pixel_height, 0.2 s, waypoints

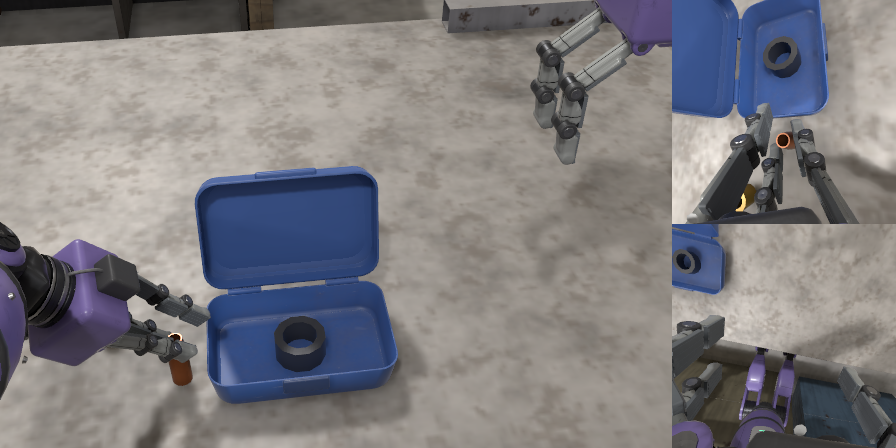R 259 397 582, 0 100 0, 99 0 13, 128. L -173 651 566, 54 77 35, 29 22 -93, 18. Camera 723, 0 65 76, 100 0 0

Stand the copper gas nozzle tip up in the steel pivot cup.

L173329085500500500489
